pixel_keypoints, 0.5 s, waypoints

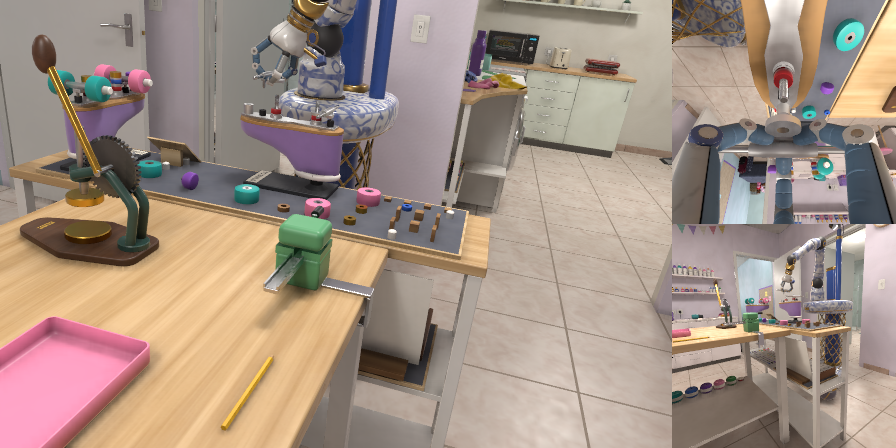R -167 -345 1289, -53 72 44, -64 0 -77, 21, tips 0 -20 130, 16 9 131, -15 9 132. Base. Camera 1246, 10 -92 -39

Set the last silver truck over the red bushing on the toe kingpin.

R454225502434291498426287506t500508496i486493491m517492486 B500500500
